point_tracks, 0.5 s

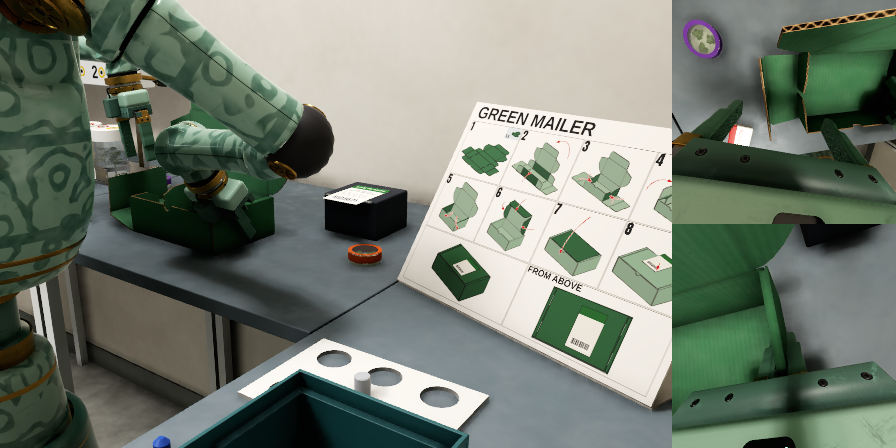R -164 11 1183, 36 63 68, 78 19 -59, 9. L -389 -142 1306, 14 95 27, 57 15 -80, 110. Base. Camera 392, -1 -95 -30
0: (210.9, 184.4, 1.101)
1: (238.1, 227.8, 1.192)
2: (249.6, 230.9, 1.174)
10: (125.4, 90.8, 1.273)
11: (150.5, 153.6, 1.254)
12: (128.6, 149.7, 1.358)
base: (0.000, 0.000, 0.000)

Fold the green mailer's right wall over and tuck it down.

0: (210.9, 188.7, 1.104)
1: (239.5, 230.4, 1.195)
2: (249.9, 233.4, 1.179)
10: (132.7, 94.1, 1.288)
11: (167.8, 153.2, 1.281)
12: (129.1, 154.2, 1.363)
